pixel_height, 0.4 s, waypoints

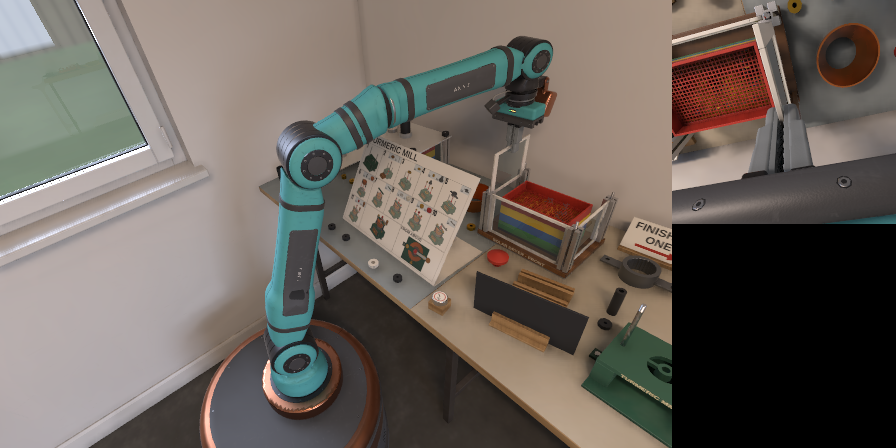R 397 500 899, 0 100 0, -58 0 82, 3. Base. Camera 754, -9 60 79, 99 15 0

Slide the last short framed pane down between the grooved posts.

R509163201500500500501 B500500500
